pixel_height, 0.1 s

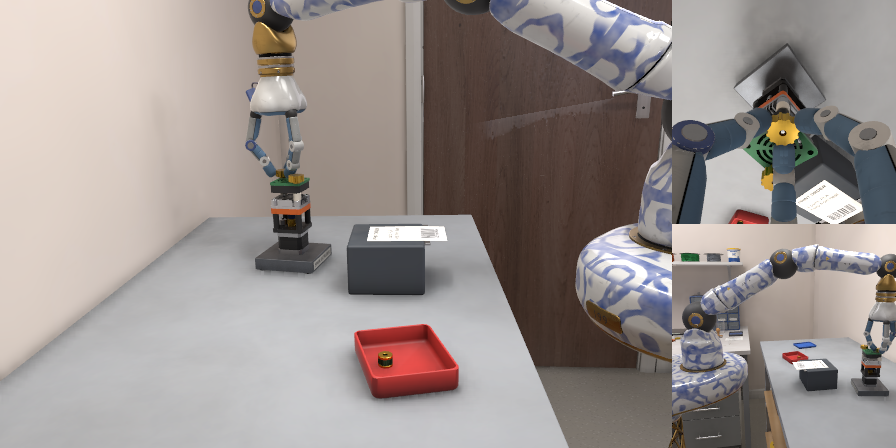R -95 161 973, 1 100 -1, 100 -1 9, 21, tips 0 -19 147, 16 9 147, -16 9 147. Base. Camera 322, -1 26 97, 100 4 0

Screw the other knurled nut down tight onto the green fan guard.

R282167160500483500503t500498500i500501500m498501500
